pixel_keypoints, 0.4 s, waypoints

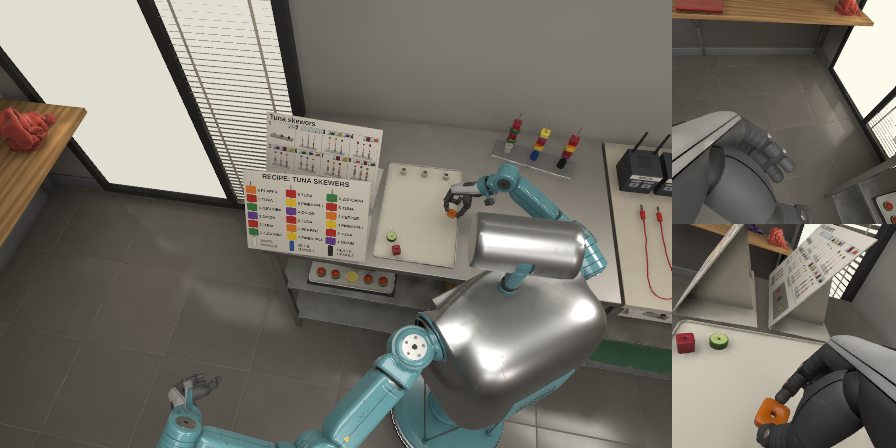R 394 -43 1558, -17 74 65, -77 -51 37, 14, tips 15 26 125, 15 66 125, 7 44 67. L -300 365 1082, 45 -19 87, 87 -13 -48, 36, tips 15 -21 125, 21 -72 126, 4 -72 125. Base. Camera 1433, -6 -52 -85

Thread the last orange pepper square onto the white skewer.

R651403500636446505633441503t500506499i501496499m500500500 L333771500t500500500i500499500m501500500 B500500500
